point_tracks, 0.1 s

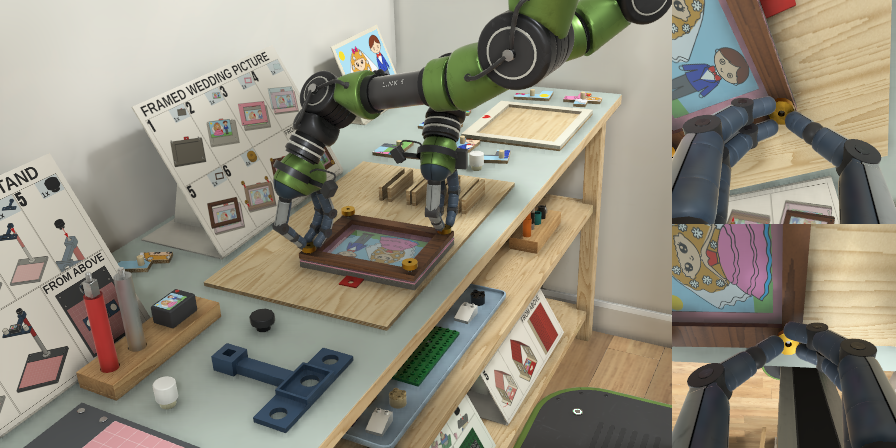R 176 -4 1412, 7 90 43, 38 -42 82, 5, tips 0 -9 141, 12 9 144, -12 18 146. L -50 26 1391, 7 89 45, -81 32 -50, 6, tips 0 10 142, 12 -16 146, -12 -12 145. Base. Camera 684, -8 -90 -44
0: (438.2, 154.3, 1.361)
1: (437.4, 224.0, 1.402)
2: (441.6, 217.8, 1.423)
3: (0.000, -0.009, 0.141)
4: (0.012, 0.009, 0.144)
5: (-0.012, 0.018, 0.146)
10: (298.4, 172.2, 1.338)
11: (298.5, 241.3, 1.385)
12: (311.6, 236.2, 1.398)
13: (0.000, 0.010, 0.142)
14: (0.012, -0.016, 0.146)
15: (-0.012, -0.012, 0.145)
base: (0.000, 0.000, 0.000)

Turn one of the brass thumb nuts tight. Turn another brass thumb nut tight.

0: (438.5, 155.1, 1.361)
1: (438.2, 224.2, 1.405)
2: (441.6, 219.2, 1.421)
3: (0.000, -0.009, 0.140)
4: (0.012, 0.010, 0.144)
5: (-0.012, 0.019, 0.147)
10: (299.8, 175.1, 1.337)
11: (302.0, 243.6, 1.385)
12: (312.1, 239.6, 1.395)
13: (0.000, -0.006, 0.134)
14: (0.012, 0.002, 0.139)
15: (-0.012, 0.004, 0.138)
